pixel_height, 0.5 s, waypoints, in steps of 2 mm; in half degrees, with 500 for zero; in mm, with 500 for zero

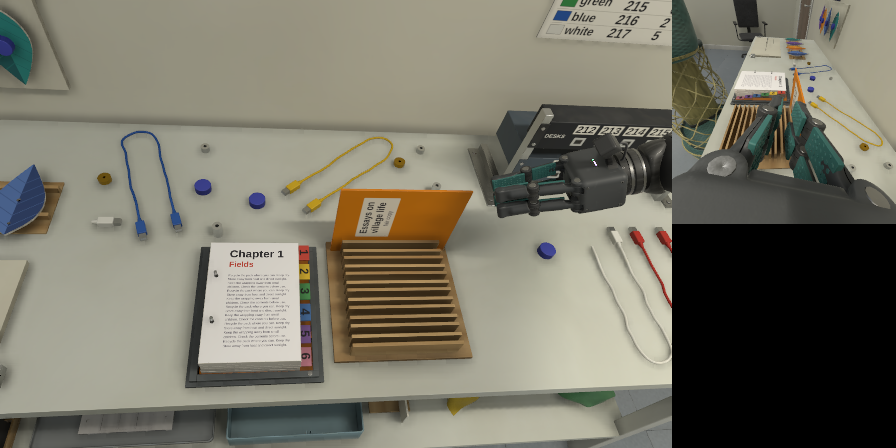R 309 493 443, -91 41 0, 9 20 98, 15. Camera 1522, 9 80 60, 99 -11 0

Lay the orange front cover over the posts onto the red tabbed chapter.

R499181502521480483500
